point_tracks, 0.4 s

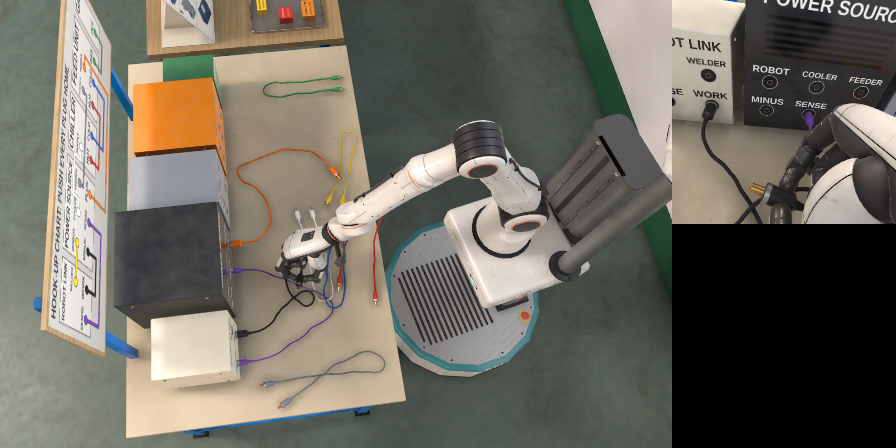R -105 162 1654, -7 73 68, -98 -17 8, 4, tips 25 47 155, 26 82 157, 9 64 89, -15 61 80, -31 59 72. Base. Camera 1683, 3 -38 -93
0: (300.0, 250.2, 1.572)
1: (302.8, 279.8, 1.653)
2: (294.5, 278.3, 1.655)
3: (0.025, 0.047, 0.155)
4: (0.026, 0.082, 0.157)
5: (0.009, 0.064, 0.089)
6: (-0.015, 0.061, 0.080)
7: (-0.031, 0.059, 0.072)
base: (0.000, 0.000, 0.000)

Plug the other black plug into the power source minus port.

0: (300.1, 252.5, 1.574)
1: (298.4, 281.7, 1.655)
2: (292.1, 279.3, 1.657)
3: (0.028, 0.064, 0.147)
4: (0.029, 0.067, 0.149)
5: (0.009, 0.063, 0.090)
6: (-0.015, 0.060, 0.080)
7: (-0.030, 0.059, 0.073)
